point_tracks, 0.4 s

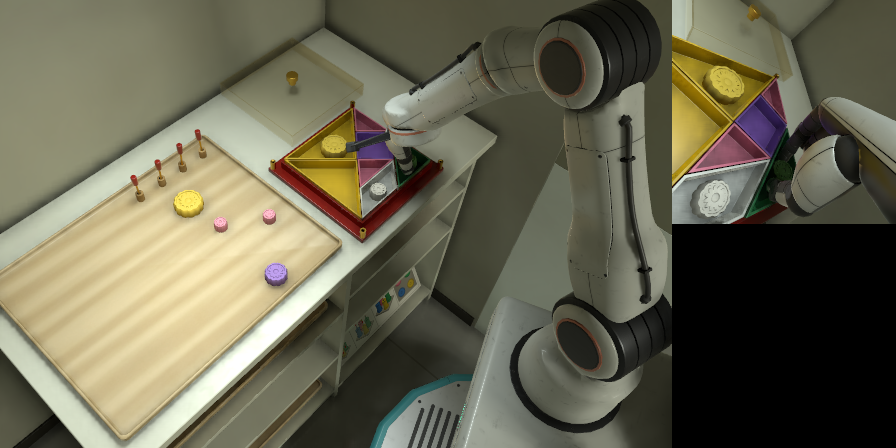R 146 -139 1344, 20 55 81, -10 -81 57, 15, tips 22 40 176, 22 90 178, 10 64 89, -15 60 80, -31 59 72. Base. Camera 1044, 4 -58 -81
0: (397.2, 118.8, 1.246)
1: (405.3, 163.7, 1.333)
2: (402.6, 151.1, 1.354)
3: (0.022, 0.040, 0.176)
4: (0.022, 0.090, 0.178)
5: (0.010, 0.064, 0.089)
6: (-0.015, 0.060, 0.080)
7: (-0.031, 0.059, 0.072)
base: (0.000, 0.000, 0.000)

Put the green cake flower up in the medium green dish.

0: (397.1, 118.8, 1.246)
1: (405.4, 164.4, 1.332)
2: (402.4, 150.5, 1.355)
3: (0.021, 0.037, 0.176)
4: (0.021, 0.093, 0.178)
5: (0.009, 0.064, 0.089)
